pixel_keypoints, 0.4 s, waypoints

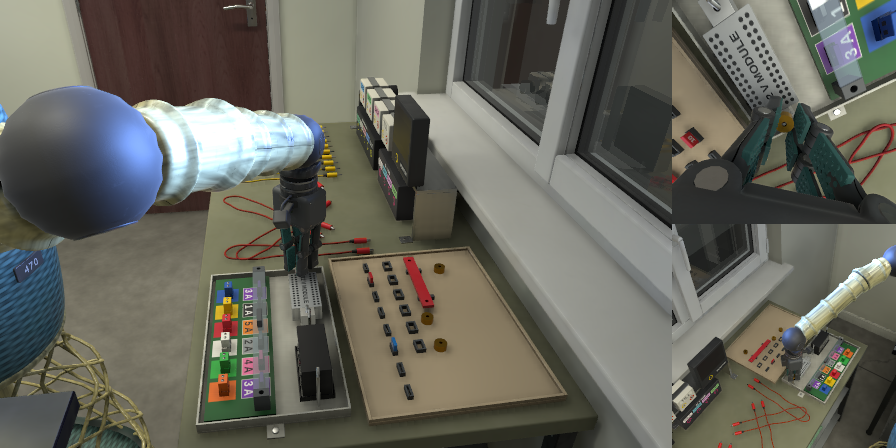R -64 65 990, -1 86 52, -79 -32 52, 16. Base. Camera 620, 0 -86 -51

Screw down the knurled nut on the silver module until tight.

R462469501464559503464549501 B500500500
